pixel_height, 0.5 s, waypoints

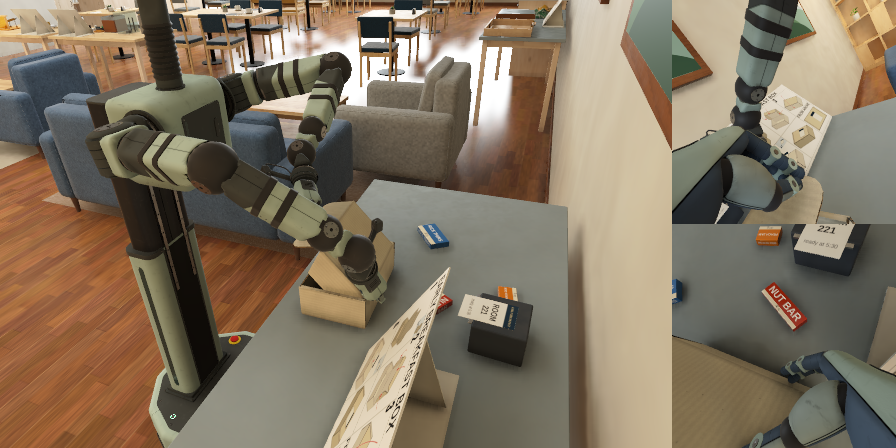R 36 648 826, -30 52 80, 63 74 -24, 79, tips 13 -7 104, 20 85 105, 5 86 105, -8 34 54. L -102 549 883, -15 88 -46, -39 37 84, 0, tips 13 -36 103, 21 -41 105, 5 -42 104, -9 -35 51. Base. Camera 761, -2 52 85, 100 4 0

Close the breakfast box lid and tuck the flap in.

R363278113500500500501t500498500i500502500m500501500r500500502 L306245172483505469500t501498499i499501500m499500500r500500499 B500500501
